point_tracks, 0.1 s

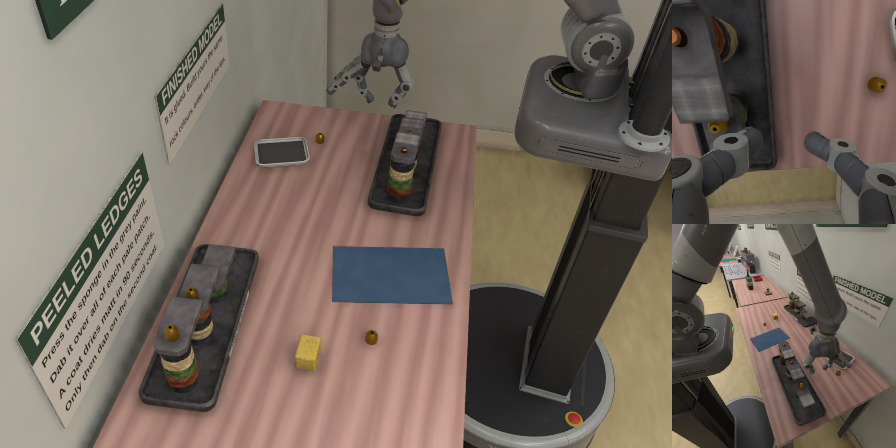R 114 -320 1603, -2 72 69, -95 -23 22, 38, tips 0 -32 176, 30 124 158, 0 29 178, -30 123 159. Base. Camera 1027, 2 -72 -69
0: (383.7, 52.6, 1.520)
1: (391.4, 98.0, 1.597)
2: (369.3, 93.6, 1.610)
3: (0.000, -0.032, 0.176)
4: (0.030, 0.124, 0.158)
5: (0.000, 0.029, 0.178)
6: (-0.030, 0.123, 0.159)
base: (0.000, 0.000, 0.000)

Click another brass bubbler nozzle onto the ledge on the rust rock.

0: (362.5, 56.5, 1.533)
1: (370.7, 102.1, 1.607)
2: (349.9, 96.2, 1.625)
6: (-0.030, 0.125, 0.157)
